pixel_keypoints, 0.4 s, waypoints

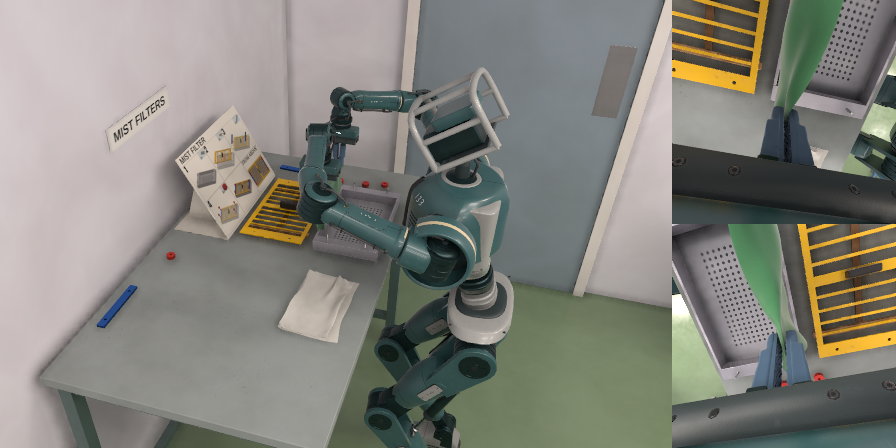R 8 -200 1989, -6 88 47, -96 -18 21, 7. L -45 -90 1841, 1 75 66, 96 17 -22, 4. Base. Camera 1171, 2 -82 -57

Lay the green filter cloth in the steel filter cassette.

R504353500507407499497405500 L483405500487455500481453499 B502464499
